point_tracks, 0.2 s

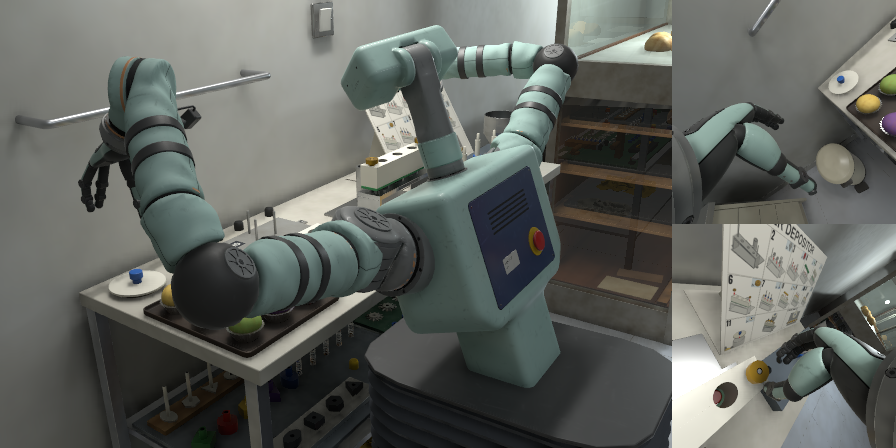R 230 -236 1709, 3 93 36, 30 -35 88, 38, tips 12 14 104, 20 64 105, 5 64 105. L -308 -23 963, 4 93 36, 85 16 -50, 81, tips 13 10 103, 18 -89 104, 3 -90 105. Base. Camera 592, -4 -93 -37
0: (427.1, 81.2, 1.665)
1: (424.0, 131.9, 1.684)
2: (428.2, 126.6, 1.735)
3: (0.012, 0.014, 0.104)
4: (0.020, 0.064, 0.105)
5: (0.005, 0.064, 0.105)
10: (104.6, 123.7, 0.920)
11: (143.0, 212.4, 0.937)
12: (94.3, 201.7, 0.988)
13: (0.013, 0.010, 0.103)
14: (0.018, -0.089, 0.104)
15: (0.003, -0.090, 0.105)
base: (0.000, 0.000, 0.000)

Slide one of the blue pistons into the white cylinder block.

0: (432.2, 82.1, 1.669)
1: (431.4, 132.7, 1.687)
2: (431.8, 127.2, 1.740)
3: (0.013, 0.013, 0.104)
4: (0.021, 0.064, 0.105)
10: (104.6, 123.7, 0.920)
11: (142.9, 212.5, 0.937)
12: (94.2, 201.8, 0.988)
